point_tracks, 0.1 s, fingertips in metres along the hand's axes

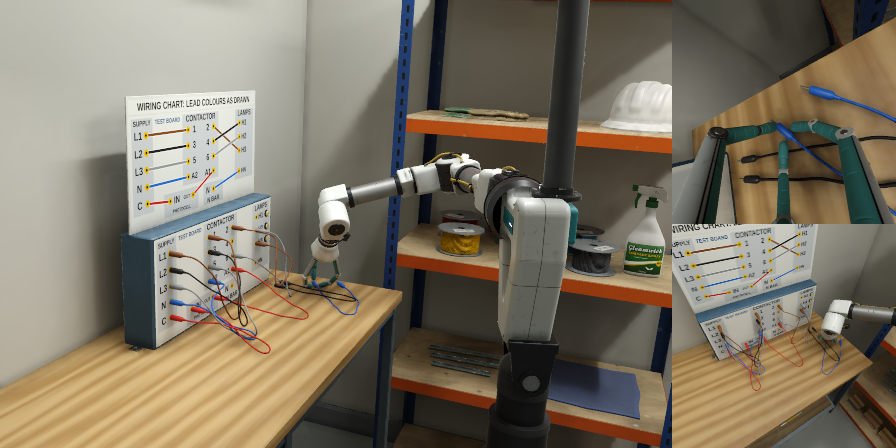R -64 179 2010, -20 66 73, 22 75 -62, 25, tips 0 -20 200, 17 8 199, -16 8 199. Base. Camera 1525, 5 -97 -24
0: (321.6, 257.3, 1.923)
1: (312.8, 275.5, 2.024)
2: (315.7, 287.4, 1.996)
3 thumb: (0.000, -0.020, 0.200)
4 index: (0.017, 0.008, 0.199)
5 middle: (-0.016, 0.008, 0.199)
base: (0.000, 0.000, 0.000)

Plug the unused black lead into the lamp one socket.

0: (321.8, 258.2, 1.924)
1: (313.0, 276.2, 2.026)
2: (316.0, 288.6, 1.997)
4 index: (0.017, 0.011, 0.200)
5 middle: (-0.017, 0.010, 0.199)
